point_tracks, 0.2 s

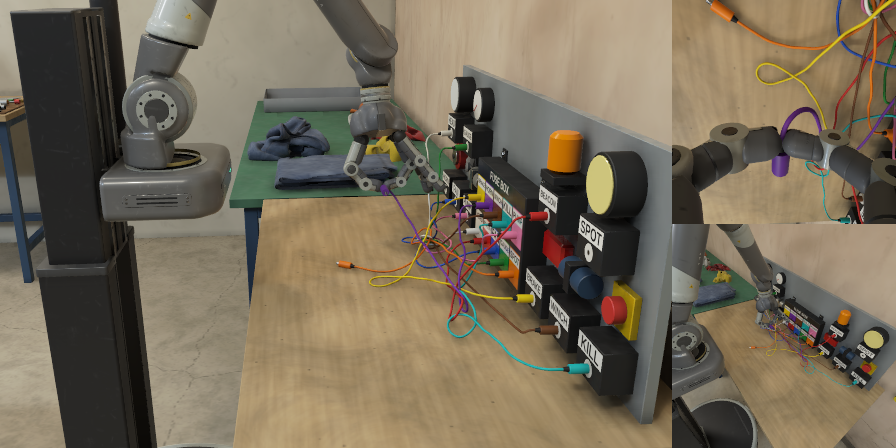R 97 -69 1393, 10 98 14, 99 -11 5, 0, tips 0 -14 157, 30 95 176, 0 9 159, -30 108 170. Base. Camera 573, -1 -95 -32
0: (377.8, 129.1, 1.376)
1: (378.2, 189.2, 1.393)
2: (387.9, 188.2, 1.393)
3: (0.000, -0.014, 0.157)
4: (0.030, 0.095, 0.176)
5: (0.000, 0.009, 0.159)
6: (-0.030, 0.108, 0.170)
base: (0.000, 0.000, 0.000)

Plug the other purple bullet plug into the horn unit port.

0: (373.3, 124.3, 1.421)
1: (375.6, 182.4, 1.439)
2: (384.7, 180.9, 1.444)
3: (0.000, -0.005, 0.153)
4: (0.030, 0.094, 0.176)
5: (0.000, -0.006, 0.150)
6: (-0.030, 0.109, 0.170)
